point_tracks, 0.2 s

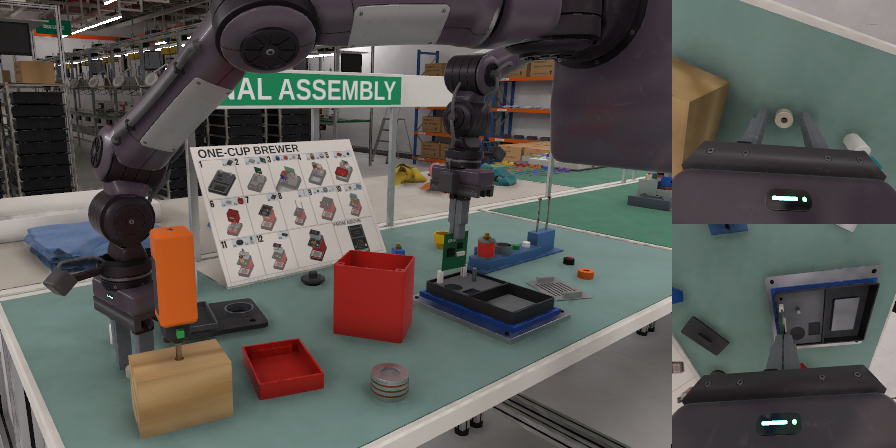R 225 15 1019, -4 98 20, 60 19 -78, 1. L -273 192 741, -1 97 23, -74 -16 65, 47. Base. Camera 374, 1 -97 -23
0: (461.7, 166.5, 0.995)
1: (451.8, 229.8, 1.027)
2: (460.3, 232.0, 1.011)
10: (126.5, 281.0, 0.713)
11: (121.8, 357.0, 0.763)
12: (146.5, 373.4, 0.719)
base: (0.000, 0.000, 0.000)

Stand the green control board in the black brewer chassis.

0: (459.6, 167.4, 0.997)
1: (449.9, 230.5, 1.029)
2: (458.3, 232.7, 1.013)
10: (126.4, 280.8, 0.713)
11: (121.6, 356.9, 0.763)
12: (146.4, 373.2, 0.719)
